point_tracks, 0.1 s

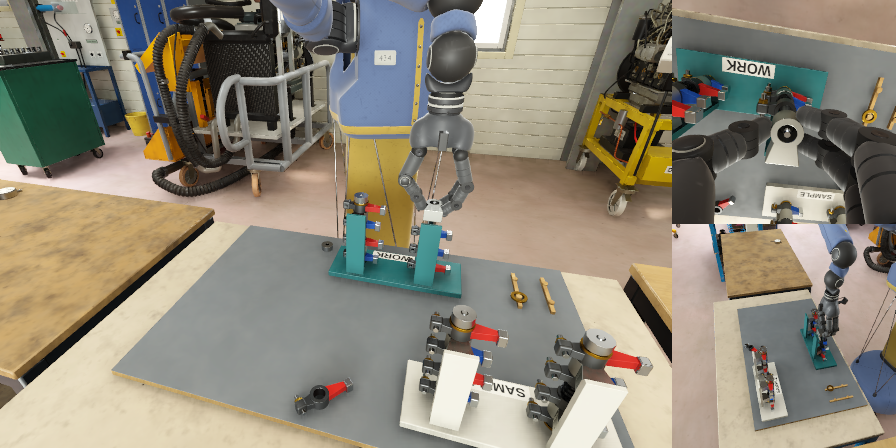R 194 -44 701, 3 86 50, 98 8 -18, 21, tips 0 -22 176, 15 21 177, -15 22 178. Base. Camera 525, -1 -86 -51
0: (439.4, 142.5, 0.641)
1: (421.4, 200.5, 0.705)
2: (442.5, 201.8, 0.697)
3: (0.000, -0.022, 0.176)
4: (0.015, 0.021, 0.177)
5: (-0.015, 0.022, 0.178)
base: (0.000, 0.000, 0.000)

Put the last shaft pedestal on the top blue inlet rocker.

0: (438.2, 147.3, 0.646)
1: (424.3, 204.7, 0.709)
2: (437.6, 205.5, 0.704)
3: (0.000, -0.009, 0.171)
4: (0.015, 0.012, 0.175)
5: (-0.015, 0.010, 0.174)
